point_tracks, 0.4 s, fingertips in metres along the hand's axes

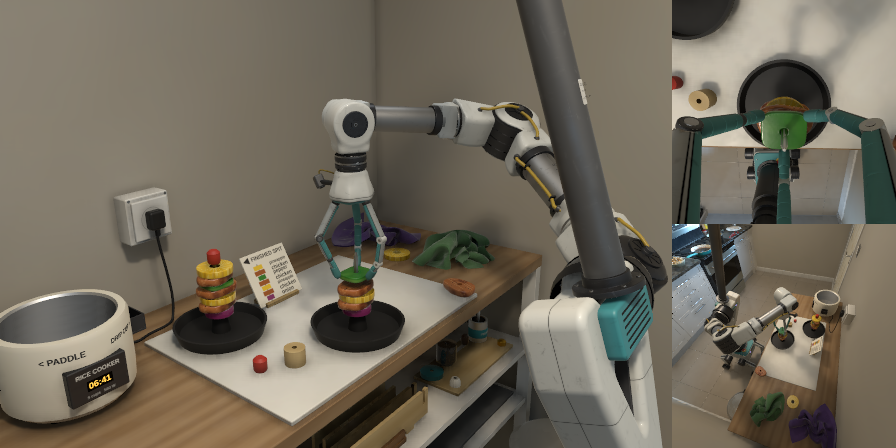R 36 91 1176, 4 95 31, 94 -14 32, 55, tips 0 -34 199, 29 17 199, -30 18 199. Base. Camera 1411, -4 -95 -31
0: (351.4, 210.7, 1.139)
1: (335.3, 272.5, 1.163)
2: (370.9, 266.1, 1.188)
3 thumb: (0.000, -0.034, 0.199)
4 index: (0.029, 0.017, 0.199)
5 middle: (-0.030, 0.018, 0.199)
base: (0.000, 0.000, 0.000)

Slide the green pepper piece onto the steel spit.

0: (351.9, 216.3, 1.142)
1: (334.9, 277.9, 1.166)
2: (372.0, 271.2, 1.192)
3 thumb: (0.000, -0.035, 0.199)
4 index: (0.031, 0.019, 0.199)
5 middle: (-0.032, 0.019, 0.199)
